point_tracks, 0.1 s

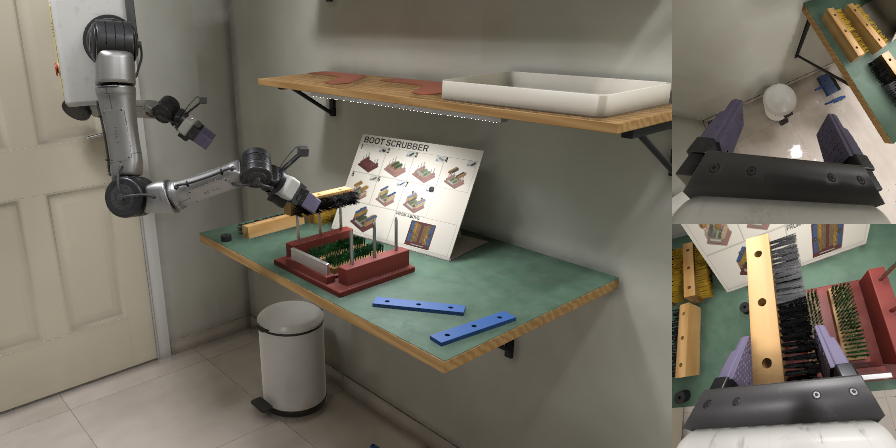R -80 -56 1690, 62 45 64, 61 23 -76, 69. L -442 -289 2310, 78 58 23, 5 31 -95, 92. Base. Camera 638, -3 -95 -31
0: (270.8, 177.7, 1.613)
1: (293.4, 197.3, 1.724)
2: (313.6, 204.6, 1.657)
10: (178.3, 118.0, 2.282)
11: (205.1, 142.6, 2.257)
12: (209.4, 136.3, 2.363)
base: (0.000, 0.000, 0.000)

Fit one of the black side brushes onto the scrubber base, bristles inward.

0: (271.3, 187.6, 1.621)
1: (295.1, 206.9, 1.727)
2: (312.6, 213.5, 1.669)
10: (178.4, 118.0, 2.282)
11: (205.1, 142.6, 2.257)
12: (209.5, 136.3, 2.363)
